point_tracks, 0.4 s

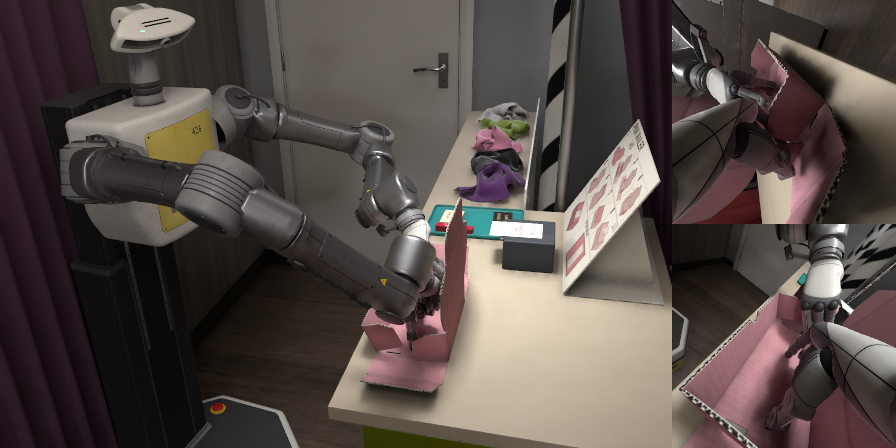R 155 200 1261, 8 90 42, 31 -42 85, 62, tips 10 -4 133, 17 102 136, 7 47 79, -11 44 70. L 228 136 1360, 68 73 11, 31 -41 86, 0, tips 19 -44 122, 21 -57 123, 7 -48 68, -11 -47 60. Base. Camera 1581, -7 -91 -41
0: (413.6, 272.0, 1.211)
1: (410.6, 338.2, 1.226)
2: (419.3, 314.3, 1.296)
3: (0.010, -0.004, 0.133)
4: (0.017, 0.102, 0.136)
5: (0.007, 0.047, 0.079)
6: (-0.011, 0.044, 0.070)
10: (405.5, 246.8, 1.348)
11: (444.6, 285.9, 1.369)
12: (443.0, 290.6, 1.352)
13: (0.019, -0.044, 0.122)
14: (0.021, -0.057, 0.123)
15: (0.007, -0.048, 0.068)
16: (-0.011, -0.047, 0.060)
base: (0.000, 0.000, 0.000)

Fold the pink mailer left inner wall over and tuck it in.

0: (413.4, 258.2, 1.195)
1: (410.2, 324.6, 1.213)
2: (418.4, 302.5, 1.280)
3: (0.010, 0.000, 0.134)
4: (0.016, 0.102, 0.136)
6: (-0.011, 0.043, 0.071)
10: (407.1, 251.5, 1.351)
11: (445.6, 290.5, 1.373)
12: (444.0, 295.5, 1.356)
13: (0.021, -0.058, 0.115)
14: (0.022, -0.044, 0.115)
16: (-0.012, -0.046, 0.060)
